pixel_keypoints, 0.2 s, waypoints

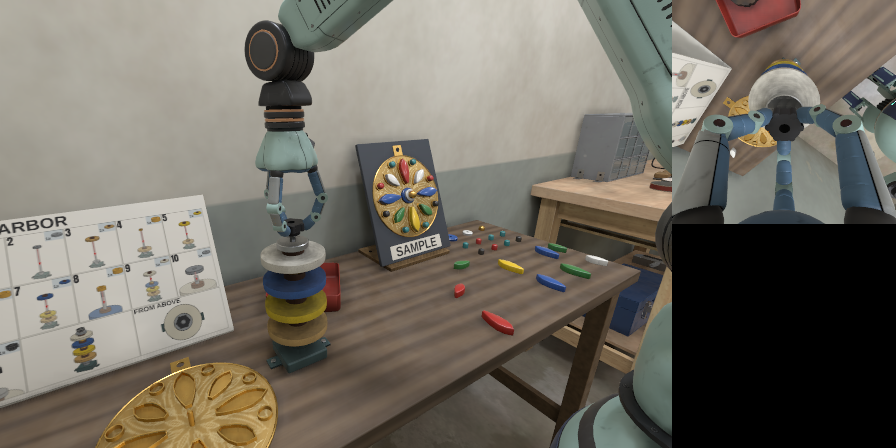R -74 -1 547, 2 95 33, 68 23 -69, 31, tips 0 -23 145, 21 11 145, -21 12 145. Base. Camera 440, -1 -94 -33

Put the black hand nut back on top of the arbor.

R450395505449501495461508515t500520491i474485484m528485483 B500500500
